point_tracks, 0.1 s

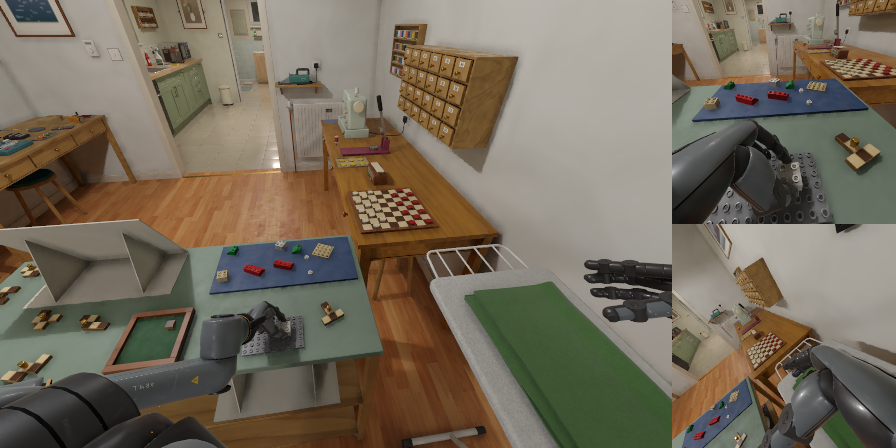R 366 90 356, -78 13 62, 57 -27 78, 96, tips 17 -13 122, 29 106 124, 6 107 125, -18 107 121. L -147 279 709, 52 62 58, 36 45 -82, 14, tips 16 -25 123, 25 -65 125, 6 -45 64, -14 -43 57. Camera 683, 0 -80 -60
0: (763.0, 292.2, 0.282)
1: (616.6, 312.3, 0.311)
2: (596.5, 271.4, 0.401)
3: (0.017, -0.013, 0.122)
4: (0.029, 0.106, 0.124)
5: (0.006, 0.107, 0.125)
6: (-0.018, 0.107, 0.121)
10: (249.0, 306.7, 0.639)
11: (281.9, 331.2, 0.695)
12: (279.5, 321.5, 0.723)
13: (0.016, -0.025, 0.123)
14: (0.025, -0.065, 0.125)
15: (0.006, -0.045, 0.064)
16: (-0.014, -0.043, 0.057)

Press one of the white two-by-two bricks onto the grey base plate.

0: (762.8, 292.1, 0.282)
1: (616.3, 312.1, 0.311)
2: (596.4, 271.3, 0.401)
10: (248.8, 308.2, 0.641)
11: (281.2, 330.3, 0.702)
12: (279.7, 324.5, 0.719)
13: (0.023, -0.056, 0.112)
14: (0.022, -0.036, 0.112)
16: (-0.013, -0.043, 0.057)
